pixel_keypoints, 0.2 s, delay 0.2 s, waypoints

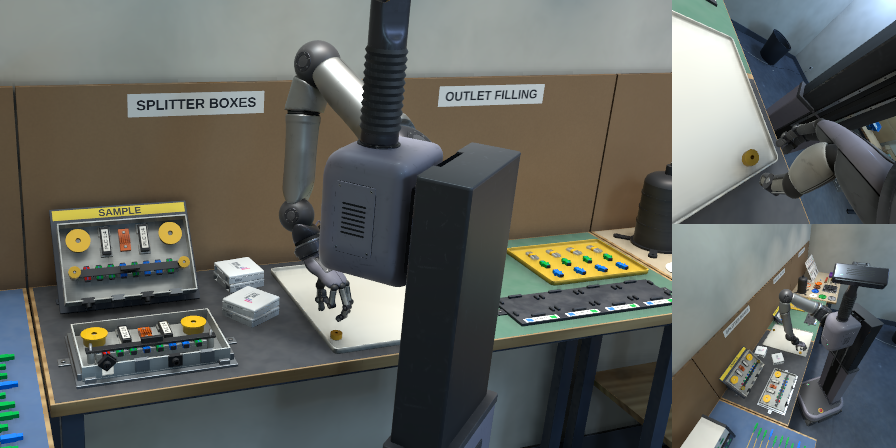R -9 171 1763, -7 93 37, 75 29 -59, 38, tips 12 14 104, 20 64 105, 5 65 105, -8 34 55. Base. Camera 857, 6 -93 -36

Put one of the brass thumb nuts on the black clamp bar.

R503559507487633506511650505t500500500i500500500m500500500r500500499 B500500500
